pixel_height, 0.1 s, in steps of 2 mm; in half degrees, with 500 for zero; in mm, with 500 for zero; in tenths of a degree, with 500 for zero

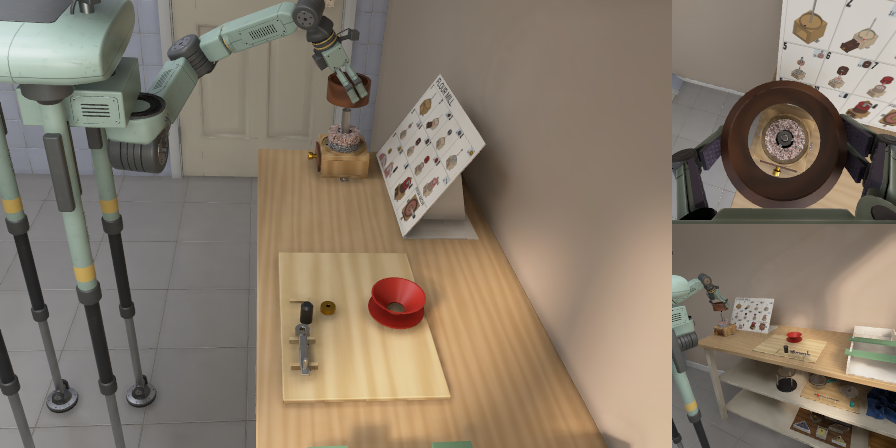R 91 621 1548, 50 84 20, 36 1 -93, 115. Base. Camera 1710, 5 57 82, 100 -8 0

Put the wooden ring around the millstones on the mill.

R350089543500500500491 B500500500
